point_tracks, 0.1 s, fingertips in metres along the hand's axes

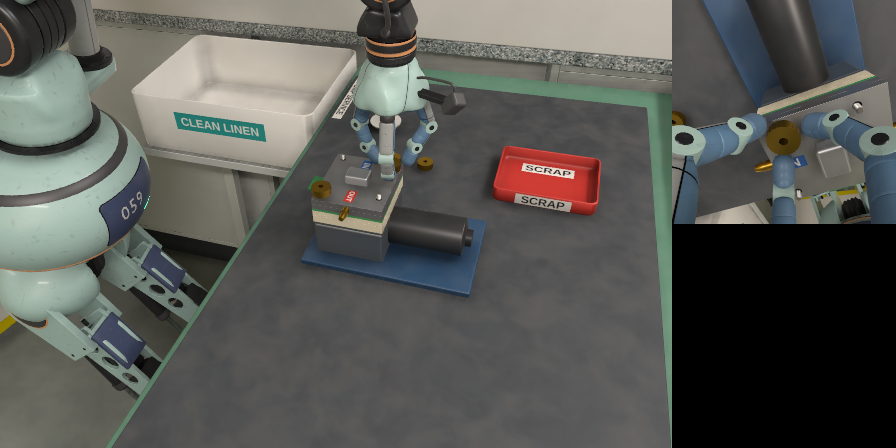R 74 -85 806, 6 75 66, -94 26 -21, 31, tips 0 -23 146, 21 12 146, -20 11 146. Base. Camera 603, -6 -75 -66
0: (390.0, 77.9, 0.727)
1: (407.5, 154.8, 0.811)
2: (372.6, 163.9, 0.800)
3 thumb: (0.000, -0.023, 0.146)
4 index: (0.021, 0.012, 0.146)
5 middle: (-0.020, 0.011, 0.146)
base: (0.000, 0.000, 0.000)

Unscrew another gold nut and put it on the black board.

0: (390.1, 77.8, 0.727)
1: (405.8, 155.1, 0.811)
2: (374.5, 163.5, 0.801)
3 thumb: (0.000, -0.018, 0.146)
4 index: (0.017, 0.010, 0.146)
5 middle: (-0.017, 0.009, 0.146)
